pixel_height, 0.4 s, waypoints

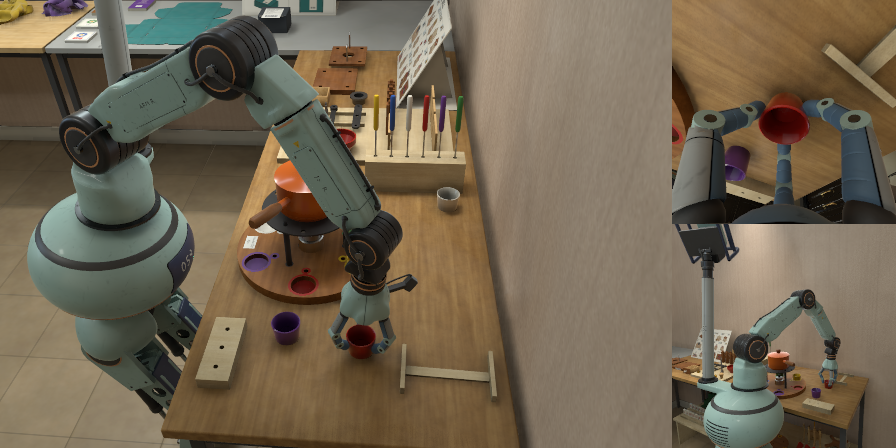R 20 848 733, -8 99 5, -9 5 -99, 47, tips 0 -32 146, 28 16 146, -27 15 146. Base. Camera 882, -2 62 79, 100 3 0

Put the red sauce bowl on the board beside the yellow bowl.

R358331046500505500485t500515495i481489493m517490493 B500500500
